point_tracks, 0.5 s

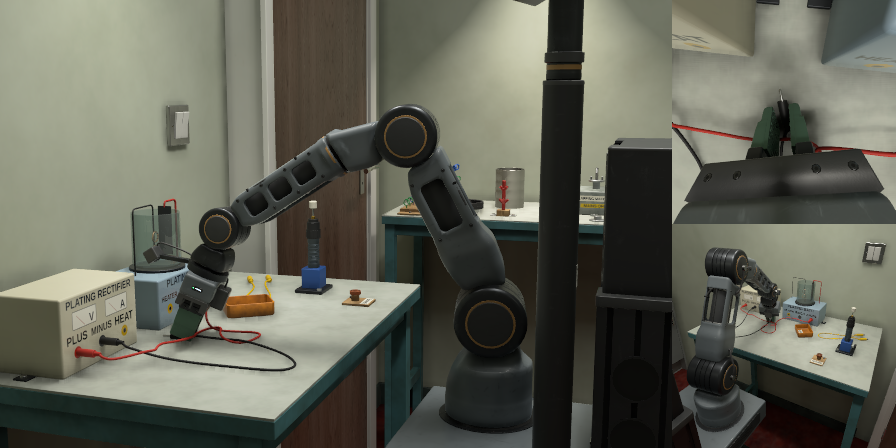R -256 177 1444, -39 91 15, 5 -15 99, 16. Base. Camera 416, -1 -99 -16
0: (209.4, 263.7, 1.425)
1: (181.2, 330.6, 1.426)
2: (186.0, 324.9, 1.462)
base: (0.000, 0.000, 0.000)

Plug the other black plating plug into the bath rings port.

0: (209.8, 265.4, 1.426)
1: (182.8, 331.0, 1.435)
2: (185.4, 327.8, 1.455)
base: (0.000, 0.000, -0.001)
